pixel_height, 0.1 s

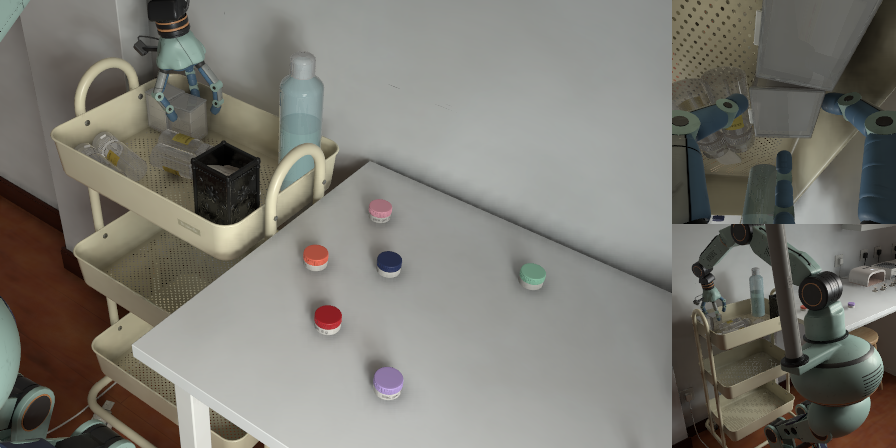R -230 779 1337, 19 98 -6, 80 -12 59, 77, tips 0 -46 147, 41 24 147, -40 23 146. Base. Camera 821, 4 62 78, 100 -6 0

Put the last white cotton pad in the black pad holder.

R193102048500500500501t500499500i499500500m499500500
